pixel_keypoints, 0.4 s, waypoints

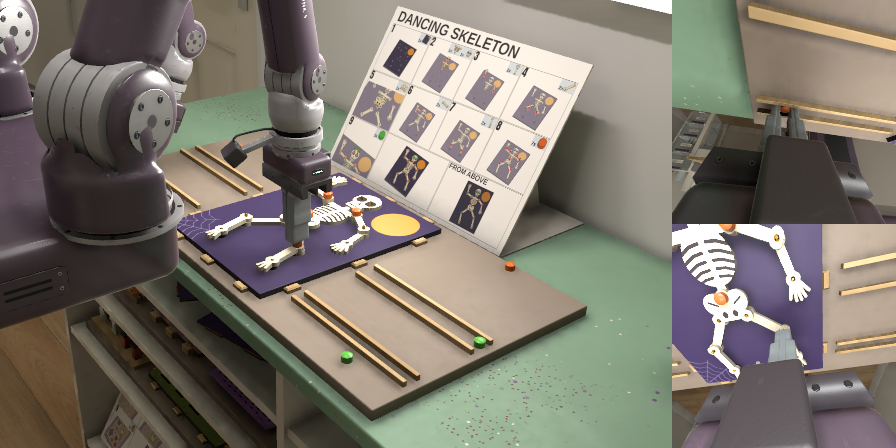R -54 11 1182, -1 89 46, 60 38 -71, 0. L -334 -103 1445, -36 92 18, 60 37 -71, 13. Base. Camera 610, 2 -89 -46

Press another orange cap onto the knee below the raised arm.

R475384500470500500478508500 L338287487317391490312385484 B500500500
